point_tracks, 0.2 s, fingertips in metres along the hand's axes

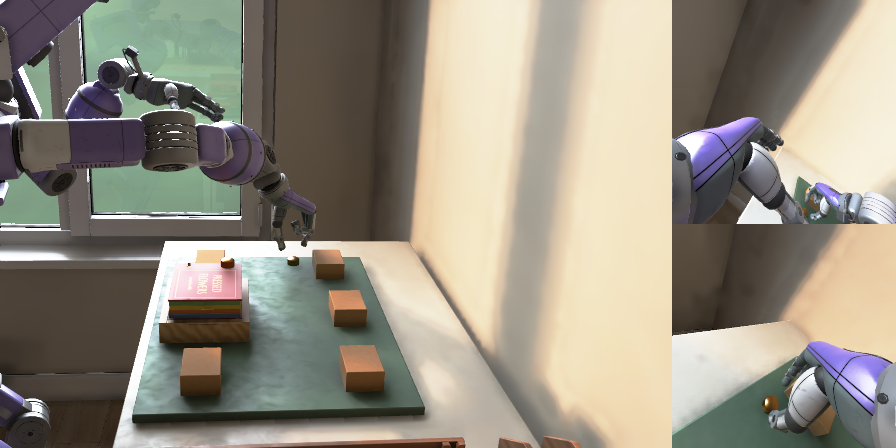R -93 41 1668, -5 95 31, 83 -13 54, 25, tips 15 19 124, 15 74 125, 6 44 74, -10 40 66. L -315 -253 1747, 60 65 -47, -72 18 -67, 96, tips 15 12 123, 21 -106 124, 4 -106 125, -13 -107 122. Base. Camera 625, 5 -95 -31
0: (294.2, 188.7, 1.630)
1: (283.6, 243.0, 1.656)
2: (301.1, 240.1, 1.680)
3 thumb: (0.015, 0.019, 0.124)
4 index: (0.015, 0.074, 0.125)
5 middle: (0.006, 0.044, 0.074)
6 ring: (-0.010, 0.040, 0.066)
10: (171.5, 82.8, 1.803)
11: (175.9, 114.6, 1.708)
12: (218.4, 110.4, 1.786)
13 thumb: (0.015, 0.012, 0.123)
14 index: (0.021, -0.106, 0.124)
15 middle: (0.004, -0.106, 0.125)
16 ring: (-0.013, -0.107, 0.122)
base: (0.000, 0.000, 0.000)

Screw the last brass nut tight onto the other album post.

0: (294.3, 195.6, 1.635)
1: (284.3, 249.6, 1.661)
2: (300.7, 246.7, 1.683)
3 thumb: (0.015, 0.021, 0.124)
4 index: (0.015, 0.071, 0.125)
10: (171.5, 82.8, 1.803)
11: (175.9, 114.6, 1.708)
12: (218.5, 110.5, 1.786)
